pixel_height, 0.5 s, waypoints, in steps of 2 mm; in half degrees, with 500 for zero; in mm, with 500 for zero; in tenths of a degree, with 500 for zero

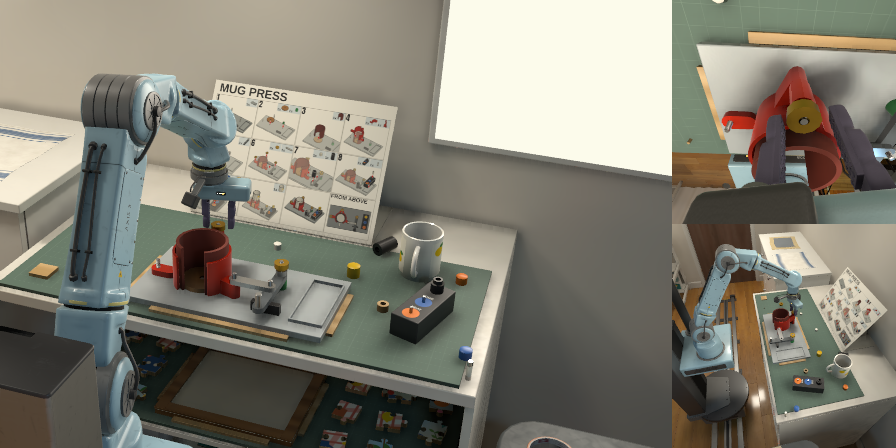R -201 784 1498, 0 100 0, 100 0 -3, 35. Base. Camera 1762, 2 46 89, 100 -5 0

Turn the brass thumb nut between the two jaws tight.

R211222489500432500500 B500500500
